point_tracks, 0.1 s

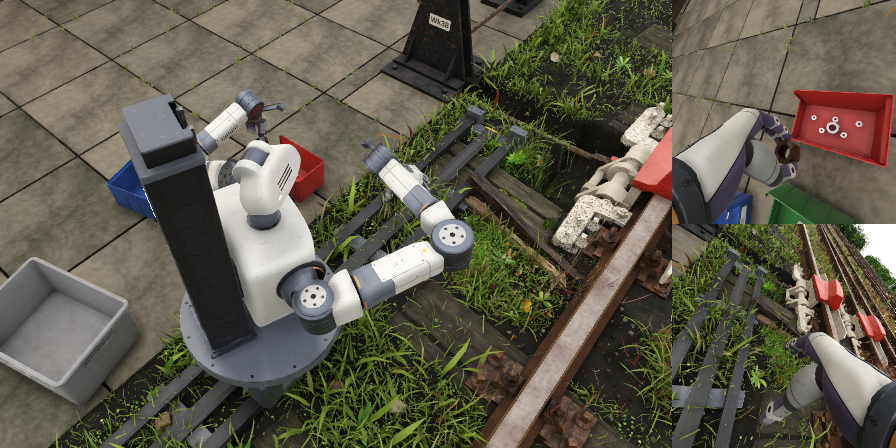R 205 -94 1610, 1 63 77, 88 -37 30, 96, tips 15 -12 123, 21 106 124, 4 106 125, -13 107 122, -28 104 102. L -266 -300 1950, 4 80 60, 8 59 -80, 32, tips 15 -22 124, 24 -69 125, 6 -69 126, -10 -43 56, -22 -42 51. Base. Camera 1560, -1 -63 -77
0: (406.9, 162.8, 1.518)
1: (386.7, 198.6, 1.593)
2: (419.1, 184.8, 1.628)
3: (0.015, -0.012, 0.123)
4: (0.021, 0.106, 0.124)
5: (0.004, 0.106, 0.125)
6: (-0.013, 0.107, 0.122)
7: (-0.028, 0.104, 0.102)
10: (257.6, 109.9, 1.879)
11: (261.5, 143.8, 1.929)
12: (262.0, 137.2, 1.971)
13: (0.015, -0.022, 0.124)
14: (0.024, -0.069, 0.125)
15: (0.006, -0.069, 0.126)
16: (-0.010, -0.043, 0.056)
17: (-0.022, -0.042, 0.051)
base: (0.000, 0.000, 0.000)

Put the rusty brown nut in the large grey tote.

0: (406.8, 162.8, 1.517)
1: (386.7, 198.6, 1.593)
2: (419.1, 184.8, 1.627)
10: (252.0, 108.9, 1.875)
11: (256.3, 142.2, 1.930)
12: (256.3, 137.6, 1.960)
13: (0.016, -0.043, 0.119)
14: (0.022, -0.059, 0.123)
15: (0.006, -0.058, 0.122)
17: (-0.021, -0.041, 0.052)
